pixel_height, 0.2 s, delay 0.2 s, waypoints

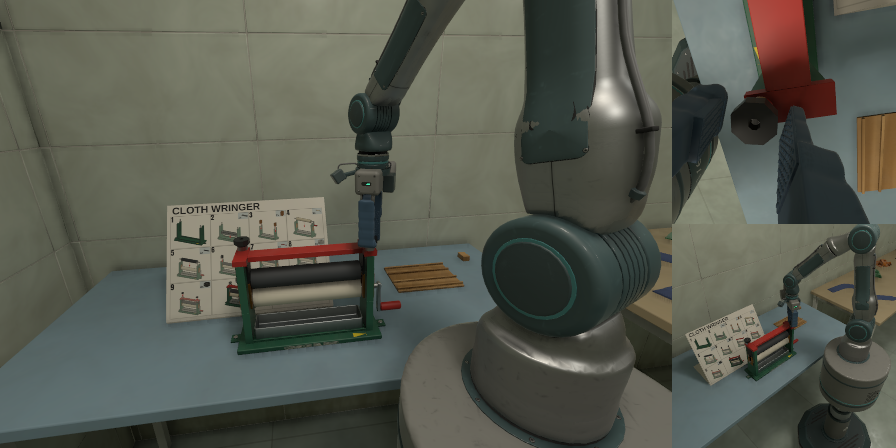R 73 245 631, 1 100 0, 30 0 95, 42. Base. Camera 481, -1 33 95, 100 2 0

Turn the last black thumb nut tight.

R366234236500440500500 B500499500
